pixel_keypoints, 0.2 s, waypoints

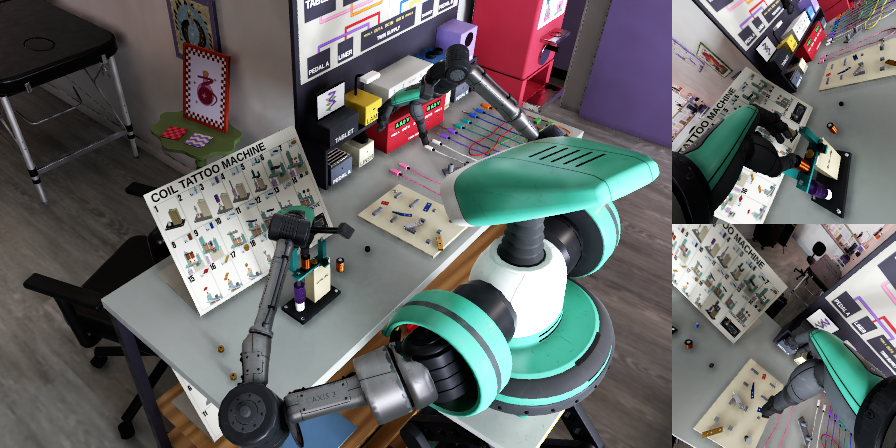R 156 -212 1413, 0 77 64, -84 -34 41, 96, tips 15 -12 123, 21 106 124, 4 106 125, -13 107 122, -28 104 102. L -65 41 1304, 1 59 81, -2 81 -59, 23, tips 15 -27 124, 24 -65 125, 6 -65 126, -10 -40 66, -21 -40 59. Base. Camera 1950, 0 -76 -65

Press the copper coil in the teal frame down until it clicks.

R569294500 L465475496468543492470506501t500520501m500500500r500500500l500500500 B500500500
